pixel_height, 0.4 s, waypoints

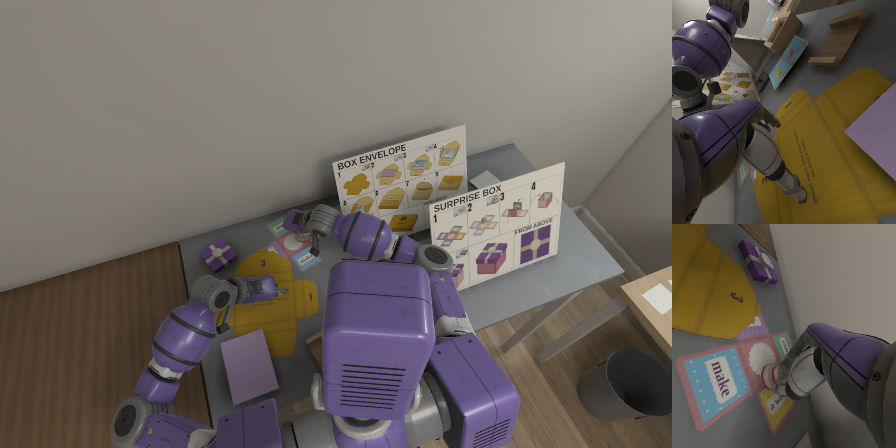R -104 1048 684, 13 94 32, -93 0 38, 12, tips 15 29 124, 15 66 125, 7 45 63, -10 43 56. L -192 1035 465, -10 94 33, -96 0 -28, 72, tips 15 12 123, 15 -106 124, 7 -44 75, -10 -41 66. Base. Camera 1080, 0 83 56, 100 0 0

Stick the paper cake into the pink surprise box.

R300231032500500500488t501513496i502487496r500500500 L266300012500500500500t500500500i500500500m500500500r500500500 B500500500
